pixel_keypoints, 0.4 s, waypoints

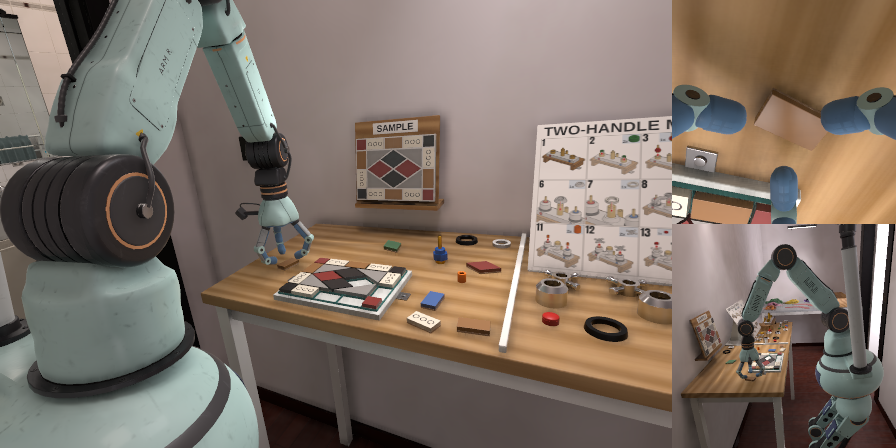R -120 81 869, 11 95 30, 67 -29 68, 48, tips 0 -32 132, 28 16 132, -28 16 133. Base. Camera 348, -11 -95 -30

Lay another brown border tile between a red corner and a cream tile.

R441484502439563507457549499t500505500i496498500m505497500 B500500500
